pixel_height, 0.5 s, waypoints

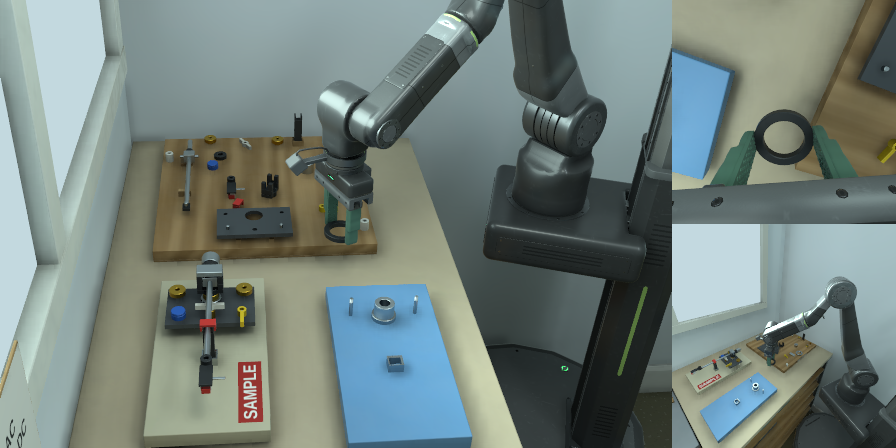R 39 795 1192, 0 100 1, -52 -1 85, 55. Base. Camera 888, 2 55 83, 100 -4 0

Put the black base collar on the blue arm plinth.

R386284094499491500490 B500500500
